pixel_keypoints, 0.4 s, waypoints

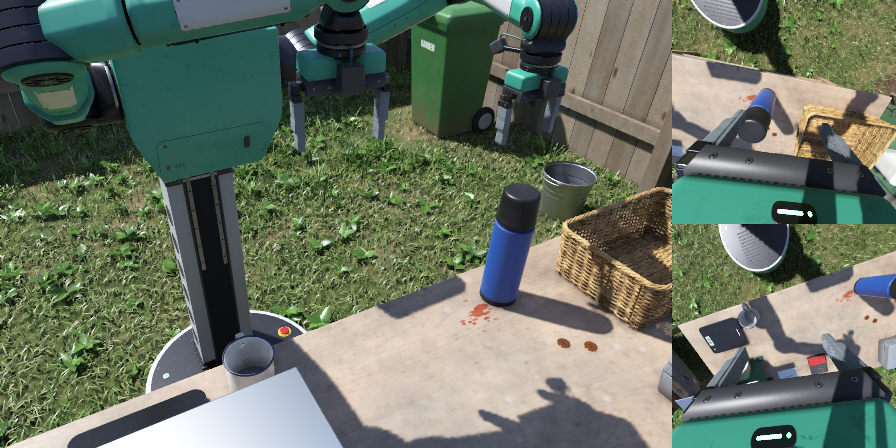R 6 -127 747, -1 82 57, 94 -20 29, 110. L 365 -179 1004, 1 83 56, 88 -27 39, 110. Camera 1647, 0 -82 -57

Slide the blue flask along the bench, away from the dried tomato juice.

R504241499463354555545380445 L669299542695378521648404519
